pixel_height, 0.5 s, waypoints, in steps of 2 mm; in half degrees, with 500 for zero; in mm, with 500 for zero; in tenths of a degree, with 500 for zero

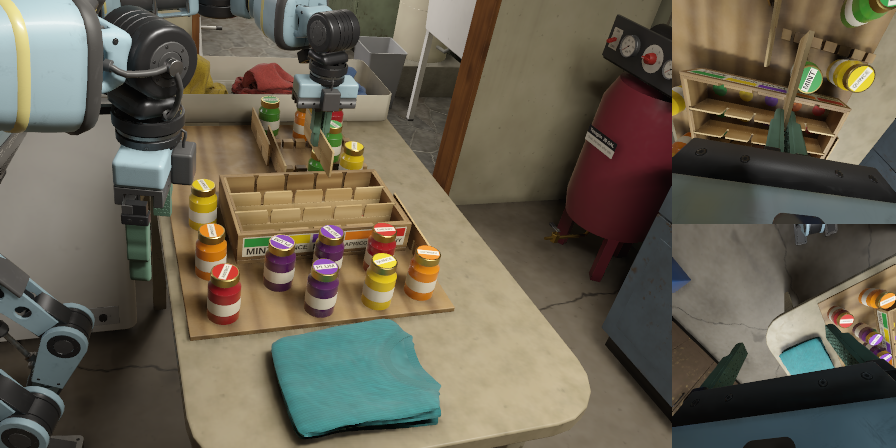R -146 431 581, 0 100 0, -4 0 100, 110. L 41 552 1108, -1 100 0, 96 1 29, 3. Base. Camera 1470, 7 55 83, 99 -13 0

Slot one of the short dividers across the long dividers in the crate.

R151234520 L331173446499499499497 B500500500
